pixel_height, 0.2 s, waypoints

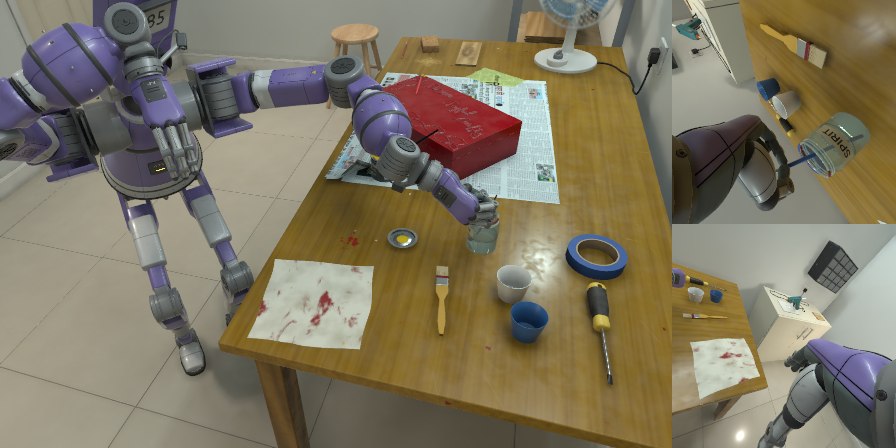R -304 463 783, 0 100 0, 46 0 -89, 96, tips 15 -12 123, 21 106 124, 4 106 125, -13 107 122. L 281 645 819, 91 30 29, -20 -29 93, 0, tips 18 -37 107, 20 -52 108, 7 -44 68, -10 -41 60. Camera 767, -4 63 77, 100 6 0

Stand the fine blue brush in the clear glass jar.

R181153304 L494206123500500500501t501505507i498490511m499502511r500502505
